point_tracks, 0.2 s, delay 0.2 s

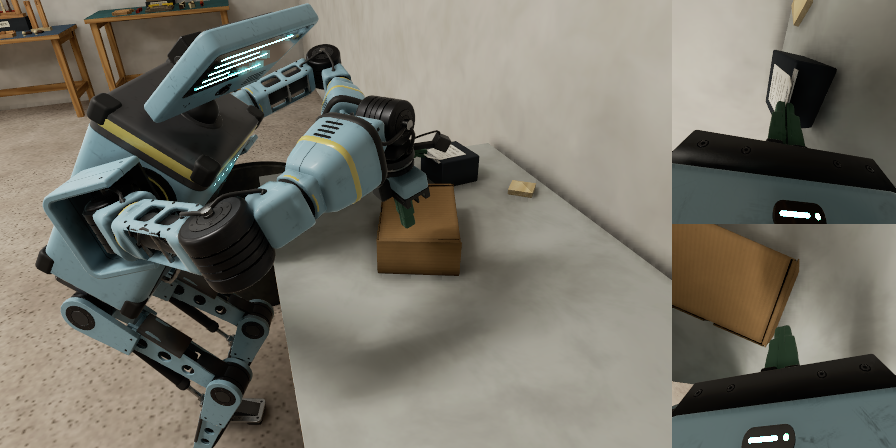R 129 -8 882, 26 72 64, 45 49 -74, 0. L 223 -187 1277, 91 9 41, -27 87 40, 0. Base. Camera 1396, -7 -86 -51
0: (394.3, 165.3, 0.805)
1: (403.3, 215.7, 0.889)
2: (409.5, 221.1, 0.874)
10: (380.4, 144.2, 1.227)
11: (418.9, 155.1, 1.281)
12: (421.5, 147.9, 1.273)
base: (0.000, 0.000, 0.000)

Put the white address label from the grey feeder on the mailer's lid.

0: (394.5, 165.2, 0.805)
1: (403.3, 215.6, 0.889)
2: (409.7, 221.0, 0.874)
10: (378.8, 129.4, 1.205)
11: (418.0, 141.1, 1.258)
12: (420.7, 133.8, 1.250)
